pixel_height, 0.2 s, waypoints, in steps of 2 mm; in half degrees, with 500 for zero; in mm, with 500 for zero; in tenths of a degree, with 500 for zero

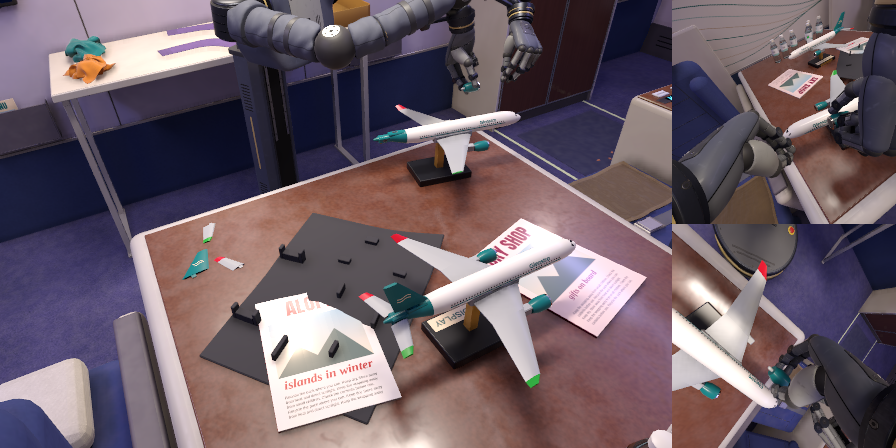R 305 522 1185, 43 75 -50, -24 63 74, 20, tips 16 28 125, 24 63 126, 6 63 125, -10 42 58, -22 41 53. L 404 525 1227, -31 94 -14, -26 6 96, 0, tips 15 -41 123, 24 -50 125, 6 -49 125, -10 -42 60, -22 -40 55. Base. Camera 1444, -4 62 78, 100 7 0

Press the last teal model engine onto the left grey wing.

R470088455500500500485t501509498i499494498m500497499r500500500l500500499 L505080454500500500501t500497499i500502500m500501500r500500500l500500500 B500500500
